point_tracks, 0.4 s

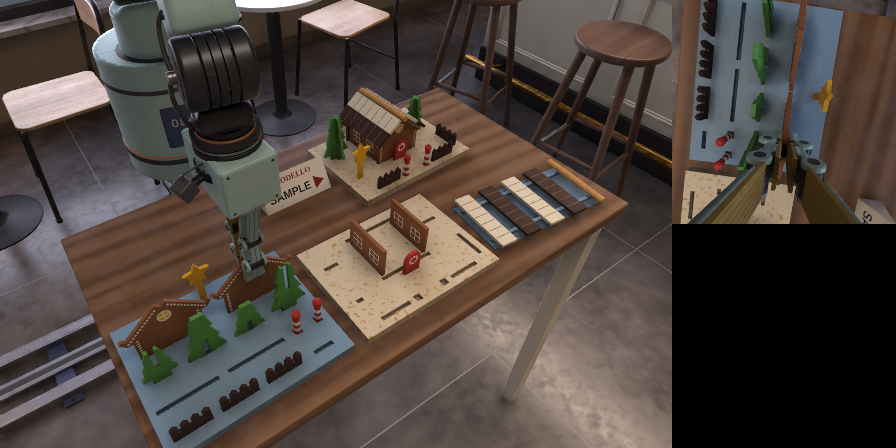R -138 64 826, 0 71 70, -58 -57 58, 6. Base. Camera 723, -1 -71 -70
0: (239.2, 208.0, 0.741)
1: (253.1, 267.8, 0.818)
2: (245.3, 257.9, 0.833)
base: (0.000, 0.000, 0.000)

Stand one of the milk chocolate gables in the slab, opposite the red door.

0: (239.9, 191.6, 0.725)
1: (253.3, 253.1, 0.803)
2: (247.1, 245.5, 0.815)
